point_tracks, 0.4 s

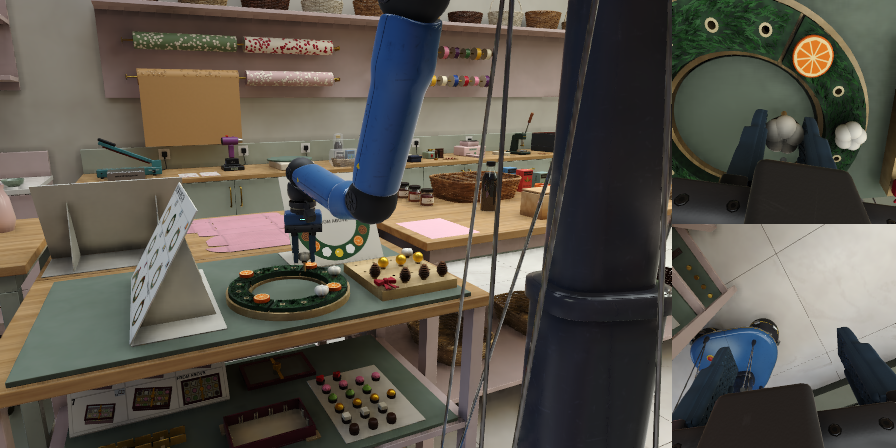R 713 -71 1324, 1 97 24, 100 -3 8, 94. L -83 87 1216, 1 97 25, 100 -3 7, 31. Base. Camera 466, -1 -97 -24
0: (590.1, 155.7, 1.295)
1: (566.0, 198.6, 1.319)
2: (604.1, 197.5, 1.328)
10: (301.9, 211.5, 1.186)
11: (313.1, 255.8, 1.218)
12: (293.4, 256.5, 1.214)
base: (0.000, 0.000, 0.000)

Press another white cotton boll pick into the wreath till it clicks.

10: (265.5, 213.8, 1.133)
11: (271.9, 260.5, 1.162)
12: (263.3, 260.7, 1.161)
